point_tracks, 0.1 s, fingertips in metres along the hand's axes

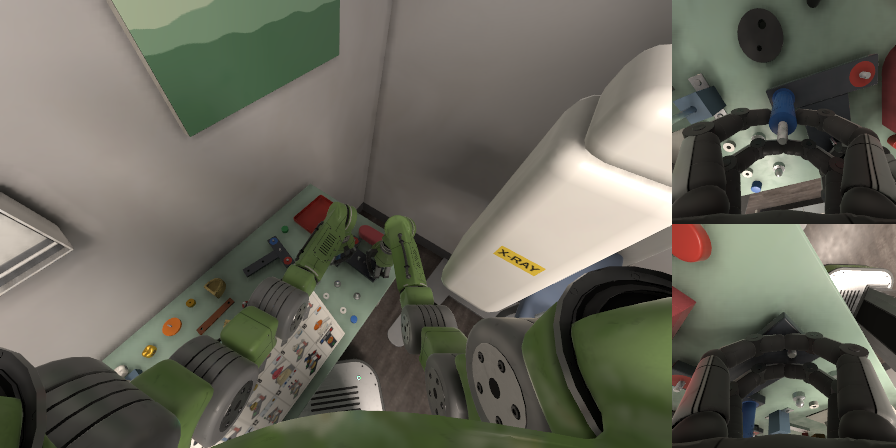R 142 173 931, -21 63 75, 18 78 -61, 0, tips 18 -4 127, 18 6 128, -18 6 129, -18 -5 130. L 13 123 906, -1 56 83, 87 -40 28, 19, tips 19 16 130, 18 -19 130, -18 -5 129, -18 5 129. Base. Head -7 56. Camera 1683, 0 -56 -83
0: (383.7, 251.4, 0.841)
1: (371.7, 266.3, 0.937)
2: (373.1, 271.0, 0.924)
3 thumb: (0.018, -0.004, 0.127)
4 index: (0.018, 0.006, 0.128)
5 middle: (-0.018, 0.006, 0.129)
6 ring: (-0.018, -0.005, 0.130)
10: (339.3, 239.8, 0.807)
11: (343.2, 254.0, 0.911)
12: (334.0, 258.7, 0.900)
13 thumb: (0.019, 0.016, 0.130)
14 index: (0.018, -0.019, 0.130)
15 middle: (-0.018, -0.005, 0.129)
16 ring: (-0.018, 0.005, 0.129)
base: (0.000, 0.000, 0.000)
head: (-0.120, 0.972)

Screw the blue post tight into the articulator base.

0: (383.6, 253.6, 0.849)
1: (371.3, 268.6, 0.943)
2: (372.7, 273.3, 0.930)
3 thumb: (0.018, 0.001, 0.125)
4 index: (0.018, -0.006, 0.123)
5 middle: (-0.018, -0.006, 0.122)
6 ring: (-0.018, 0.006, 0.123)
10: (339.3, 239.6, 0.808)
11: (341.4, 254.7, 0.910)
12: (335.7, 257.5, 0.904)
13 thumb: (0.019, -0.002, 0.118)
14 index: (0.016, 0.007, 0.113)
15 middle: (-0.018, 0.017, 0.111)
16 ring: (-0.018, -0.019, 0.110)
